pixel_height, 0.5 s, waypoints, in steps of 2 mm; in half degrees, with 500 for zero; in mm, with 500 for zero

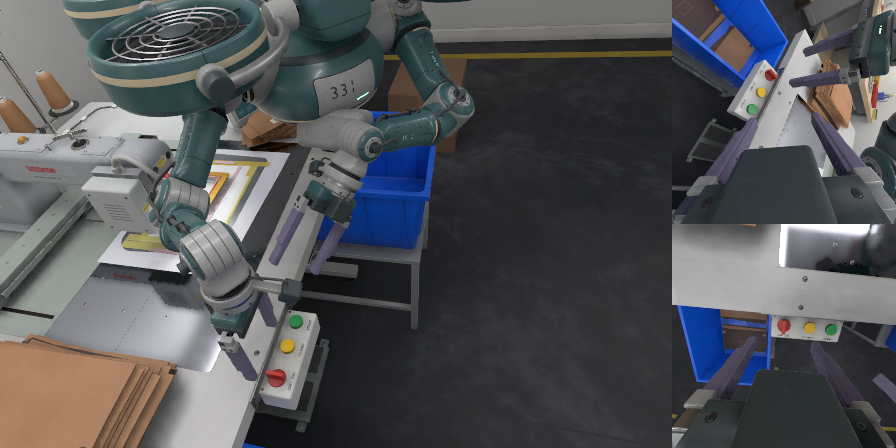R -190 585 327, 0 100 0, 23 0 97, 80. L -134 550 460, -55 66 -50, -61 -73 -30, 80. Camera 1481, -9 71 70, 99 12 0

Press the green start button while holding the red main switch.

done
